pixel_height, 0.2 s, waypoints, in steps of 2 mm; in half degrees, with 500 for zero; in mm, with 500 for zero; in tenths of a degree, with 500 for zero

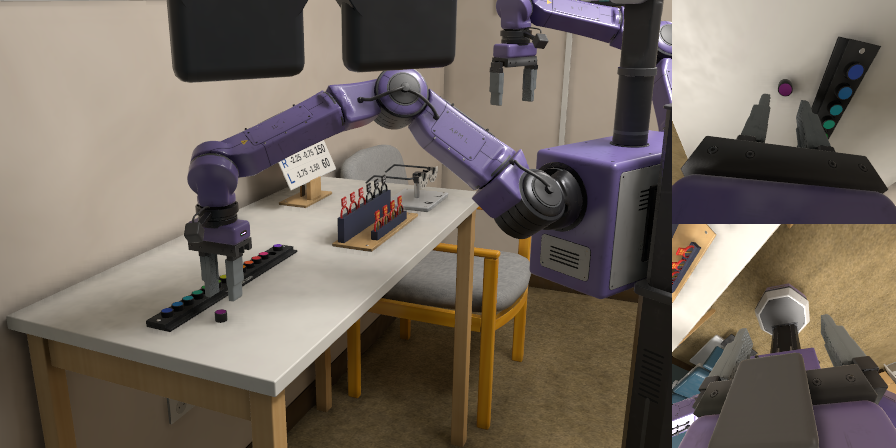R 404 215 1644, 0 100 0, 83 0 56, 94. L -200 458 1108, 0 100 1, -90 0 44, 37. Base. Camera 1309, -1 30 95, 100 2 0

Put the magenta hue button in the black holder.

R511097547 L220294424499499500500 B500500500
